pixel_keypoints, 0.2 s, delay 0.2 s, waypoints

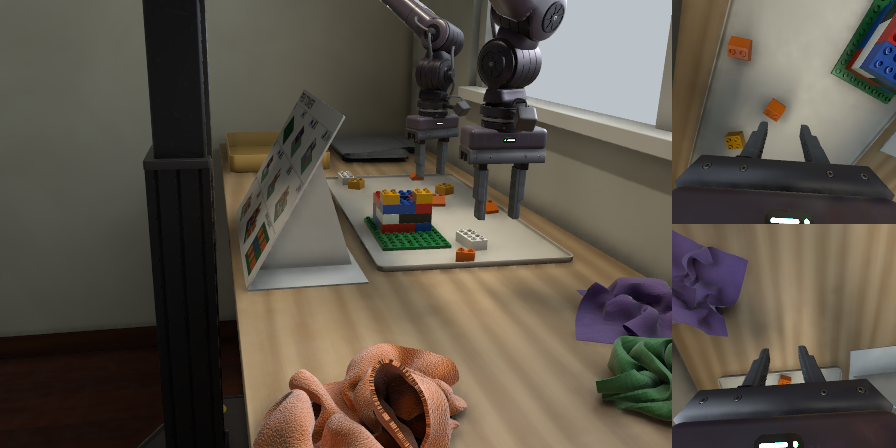R 234 -20 958, -1 96 29, -99 3 -14, 40. L 209 -120 1462, 0 96 29, -87 14 -47, 45. Base. Camera 394, 1 -96 -29

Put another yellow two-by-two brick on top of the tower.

R666355500678477500639479500 L606343554594422551613417555 B500500500
